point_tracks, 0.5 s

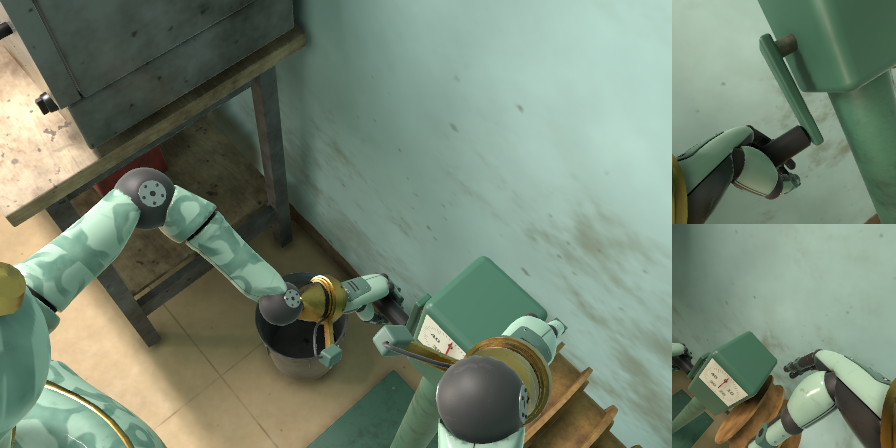R 155 134 602, -2 49 87, 75 -57 33, 81, tips 13 -10 103, 18 89 104, 3 90 105. L 78 134 957, 40 52 75, -73 68 -8, 4, tips 13 -30 104, 18 -49 105, 4 -45 105. Camera 1835, 1 -49 -87
0: (538.3, 321.7, 0.497)
1: (464.0, 403.1, 0.585)
2: (536.0, 333.5, 0.619)
3: (0.013, -0.010, 0.103)
4: (0.018, 0.089, 0.104)
5: (0.003, 0.090, 0.105)
10: (357.2, 275.8, 0.867)
11: (382.0, 318.8, 0.956)
12: (393.6, 307.6, 0.958)
13: (0.013, -0.030, 0.104)
14: (0.018, -0.049, 0.105)
15: (0.004, -0.045, 0.105)

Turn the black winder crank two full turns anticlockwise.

0: (538.2, 321.5, 0.497)
1: (464.1, 403.0, 0.586)
2: (536.1, 333.4, 0.619)
10: (315.6, 294.4, 0.801)
11: (347.3, 337.8, 0.890)
12: (357.9, 327.6, 0.892)
13: (0.013, -0.036, 0.103)
14: (0.018, -0.046, 0.105)
15: (0.004, -0.042, 0.105)
